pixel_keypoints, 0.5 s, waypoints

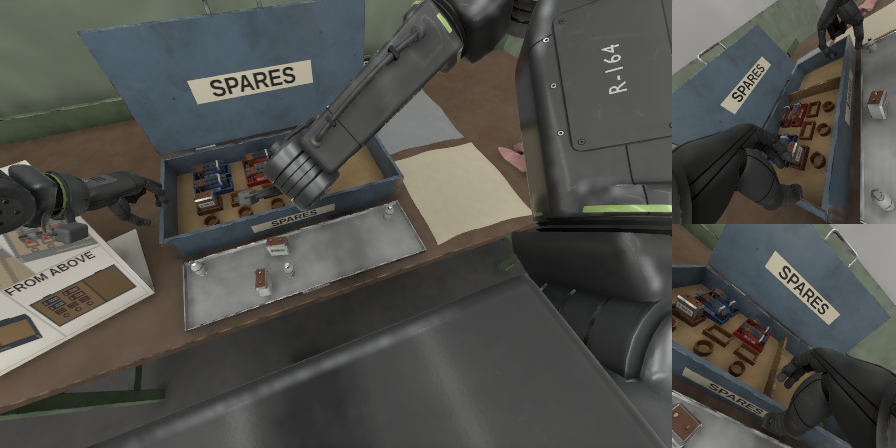R -71 -60 502, -2 47 88, -16 -87 47, 39, tips 13 13 105, 20 65 105, 5 66 106, -8 34 55, -18 33 50. L -339 -22 469, 2 47 88, -38 82 -43, 28, tips 13 -19 104, 20 -59 105, 5 -59 105, -8 -34 55, -18 -33 50. Base. Head -20 58. Camera 540, 0 -53 -85

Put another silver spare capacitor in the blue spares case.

R420449514436524507437482514t500500500i500501500m500500500r500500500l500500500 L262418499308496500325466500t500500500m500500500r500500500l500500500 B500500500
